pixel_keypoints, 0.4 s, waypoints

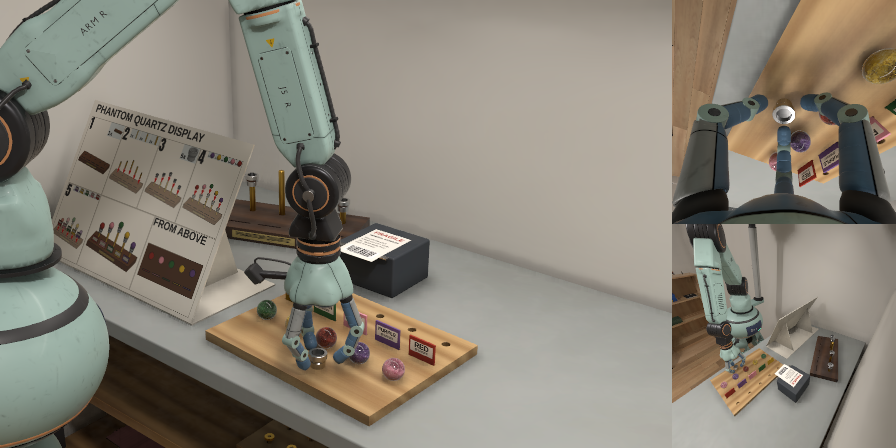R -25 180 1248, -1 93 38, 63 -29 72, 43, tips 0 -29 147, 26 15 146, -25 15 147. Base. Camera 683, 1 -92 -38

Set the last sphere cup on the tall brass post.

R482575500472697507491680494t500511500i490494500m510494500
